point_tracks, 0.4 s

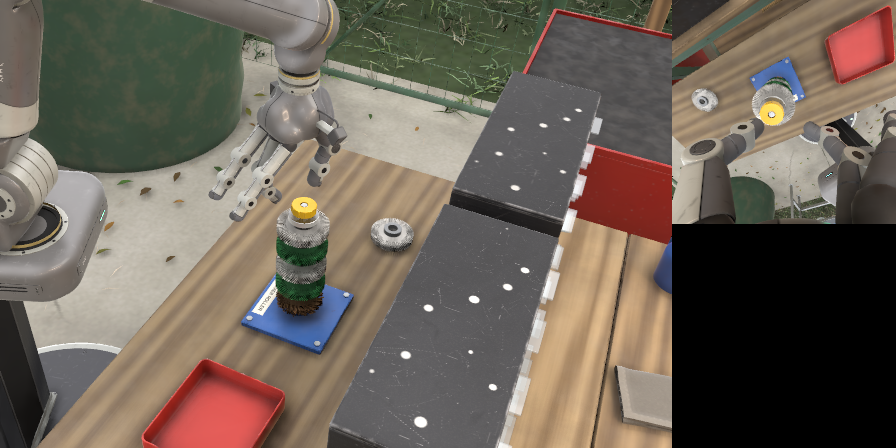R -65 -66 1170, -7 77 64, -79 35 -50, 54, tips 0 -39 175, 30 125 157, 0 37 178, -30 125 157. Camera 1012, 7 -77 -64
0: (296.5, 117.3, 1.094)
1: (312.6, 174.5, 1.189)
2: (274.9, 189.3, 1.152)
3: (0.000, -0.039, 0.175)
4: (0.030, 0.125, 0.157)
5: (0.000, 0.037, 0.178)
6: (-0.030, 0.125, 0.157)

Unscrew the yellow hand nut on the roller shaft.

0: (306.1, 115.4, 1.107)
1: (325.7, 180.6, 1.185)
2: (280.0, 177.8, 1.182)
3: (0.000, -0.040, 0.176)
5: (0.000, 0.038, 0.178)
